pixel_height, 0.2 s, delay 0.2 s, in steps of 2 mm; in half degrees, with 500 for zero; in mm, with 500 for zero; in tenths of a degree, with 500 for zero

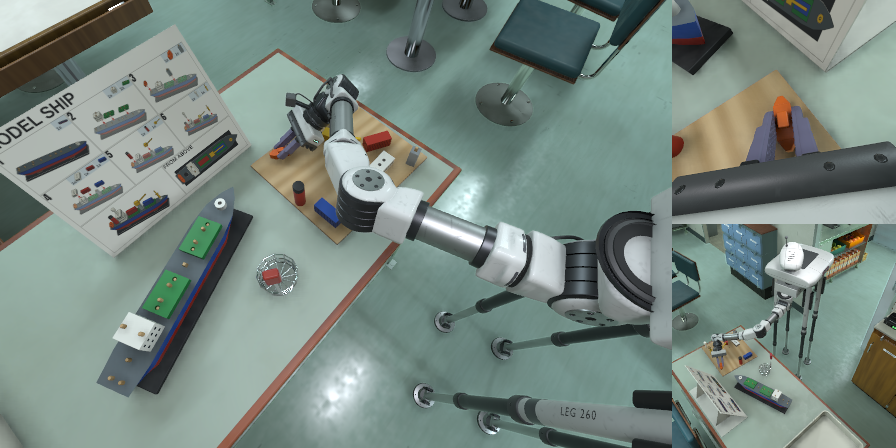R -124 741 555, -71 64 -30, -38 1 92, 19. Base. Camera 1625, 3 91 42, 100 -3 0

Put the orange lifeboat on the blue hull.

R272141473500503500490 B500500500
